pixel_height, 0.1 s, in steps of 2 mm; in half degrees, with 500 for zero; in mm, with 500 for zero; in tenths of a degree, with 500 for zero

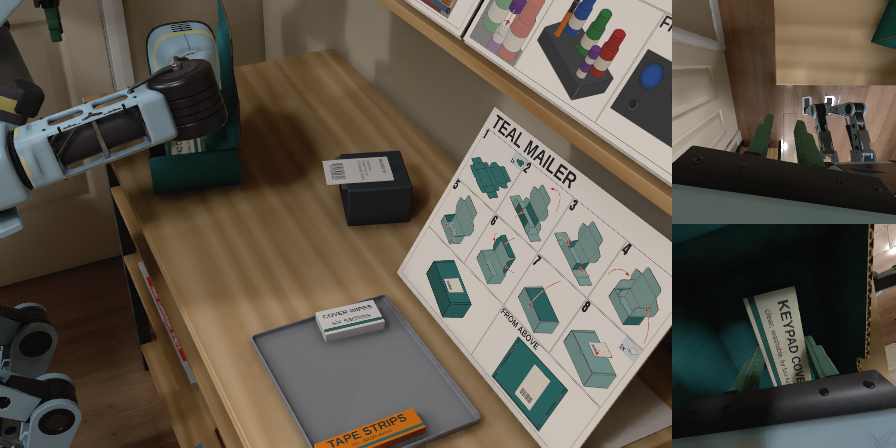R -286 821 1379, 0 100 -1, -98 -1 -20, 55. L -568 685 1605, 1 100 0, 21 0 -98, 30. Base. Camera 1667, 0 59 81, 100 0 0

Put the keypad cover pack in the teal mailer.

R185148421500500500495 L055031491 B500500500
